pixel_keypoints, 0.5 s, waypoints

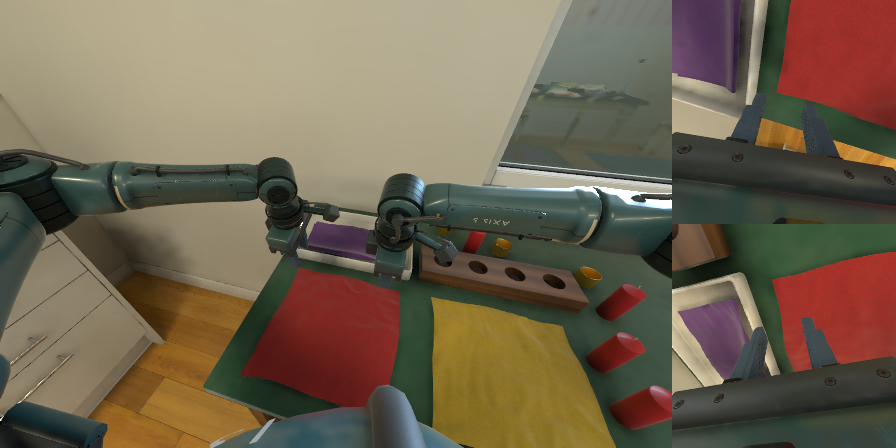R 106 101 506, 5 64 76, -27 75 -61, 41. L -84 65 549, 6 64 76, -27 75 -61, 42. Base. Camera 486, 0 -78 -62

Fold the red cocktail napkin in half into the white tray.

R556567415549607414544654376 L442530422445613387458574421 B500500500
